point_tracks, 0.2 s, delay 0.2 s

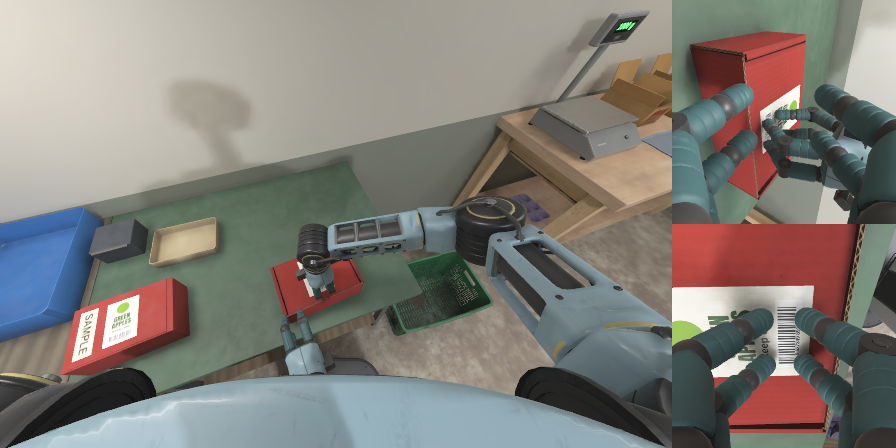R -46 168 632, -1 57 82, 41 75 -52, 13, tips 19 -14 131, 19 15 131, -19 15 132, -19 -14 131. L -89 233 509, -35 -36 86, -20 -87 -45, 39, tips 19 27 131, 19 -28 131, -19 -28 131, -19 27 131. Base. Head 0 55. Camera 712, 0 -57 -82
0: (316.2, 264.9, 0.534)
1: (316.7, 277.5, 0.641)
2: (321.1, 287.9, 0.624)
3: (0.019, -0.014, 0.131)
4: (0.019, 0.015, 0.131)
5: (-0.019, 0.015, 0.132)
6: (-0.019, -0.014, 0.131)
10: (309.1, 375.7, 0.405)
11: (292.0, 316.7, 0.496)
12: (299.3, 334.0, 0.522)
13: (0.019, 0.027, 0.131)
14: (0.019, -0.028, 0.131)
15: (-0.019, -0.028, 0.131)
16: (-0.019, 0.027, 0.131)
base: (0.000, 0.000, 0.000)
head: (-0.002, 0.958)

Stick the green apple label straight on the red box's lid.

0: (316.6, 265.7, 0.539)
1: (317.1, 278.1, 0.646)
2: (321.6, 288.9, 0.628)
3: (0.019, -0.015, 0.132)
4: (0.019, 0.015, 0.132)
5: (-0.019, 0.015, 0.131)
6: (-0.019, -0.016, 0.131)
10: (309.4, 376.1, 0.404)
11: (292.2, 317.0, 0.495)
12: (299.5, 334.3, 0.521)
13: (0.019, 0.028, 0.131)
16: (-0.019, 0.028, 0.131)
